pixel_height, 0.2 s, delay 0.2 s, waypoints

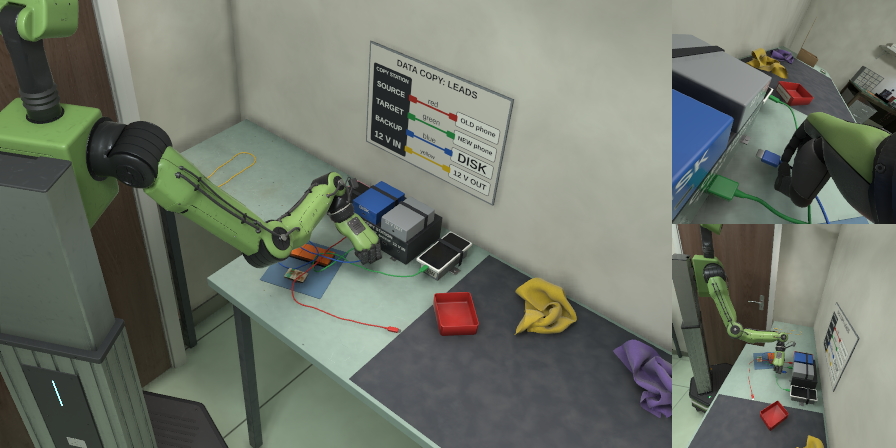R 93 1278 1369, 12 99 5, 67 -4 -74, 0, tips 17 37 106, 19 52 108, 7 44 71, -10 41 63. Base. Camera 1305, 1 65 76, 100 -1 0

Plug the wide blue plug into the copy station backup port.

R370257024505499498501t500504498i501496498m500500501r500500500 B500500500
